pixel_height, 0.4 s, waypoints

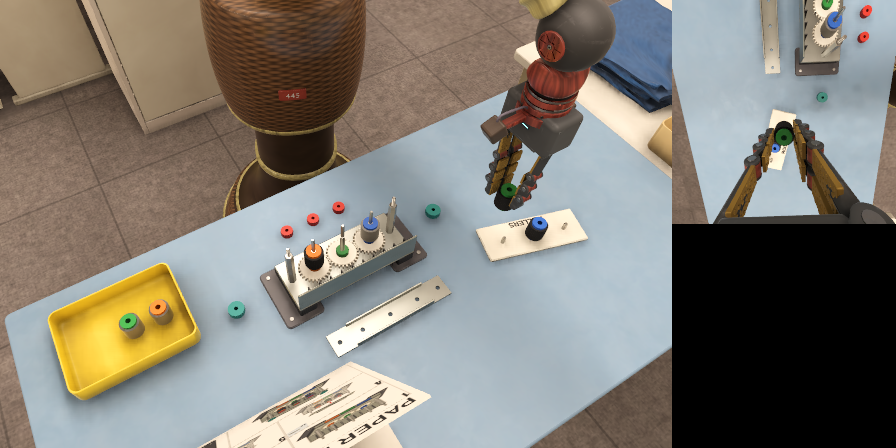R 267 650 513, 0 100 -1, -51 1 86, 30. Base. Camera 817, 0 82 57, 100 0 0

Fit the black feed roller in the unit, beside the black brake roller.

R411191188500500500492 B500500500
